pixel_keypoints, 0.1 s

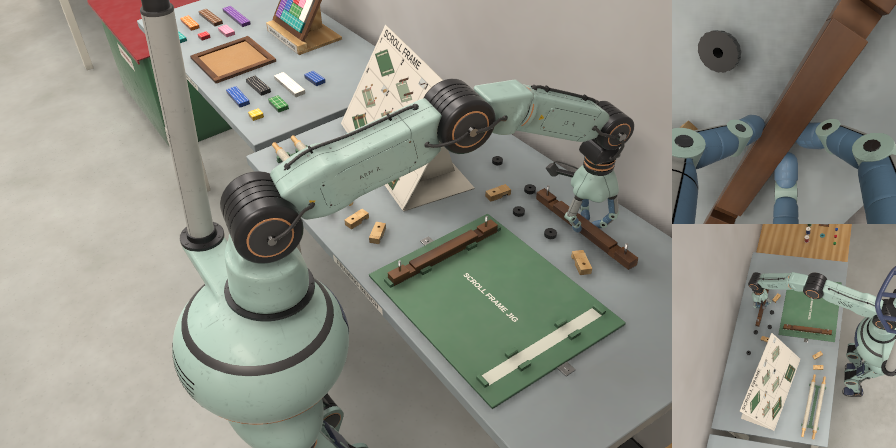R 547 -5 1455, 10 74 67, 88 -38 30, 23, tips 0 -24 147, 13 10 145, -14 10 144. Base. Camera 1047, -10 -74 -66

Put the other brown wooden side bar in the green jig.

R758422480743492483753484480t500514494i496490497m503490497 B500500500
